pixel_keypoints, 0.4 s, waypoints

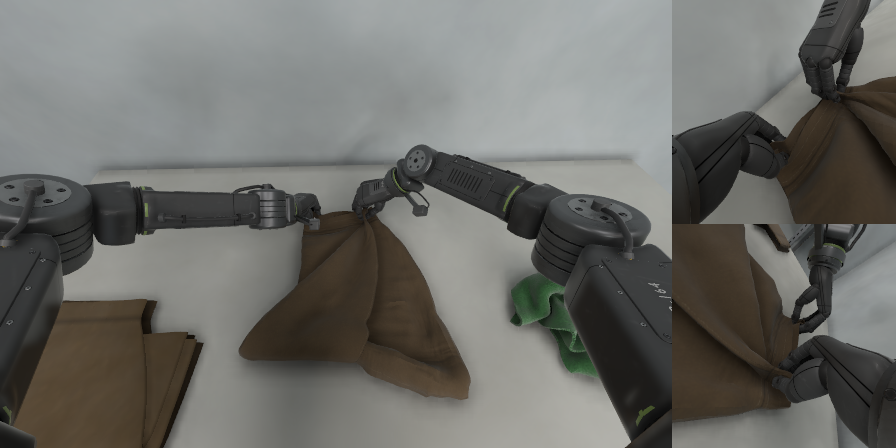R 75 -22 742, -3 48 88, -100 -4 -1, 0, tips 16 38 102, 19 50 106, 6 46 105, -11 41 102, -24 43 92. L -52 -4 730, 20 57 80, -24 82 -52, 0, tips 9 -43 100, 18 -49 105, 1 -51 106, -10 -44 103, -24 -45 92. Base. Head 0 49. Camera 1369, 0 -66 -75

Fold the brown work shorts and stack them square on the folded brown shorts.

R534444506534487505525488506t502529482i497476489m498491495r500501500l500501500 L463447498t509473481i498524488m503514493r500500499l500500500 B500500500
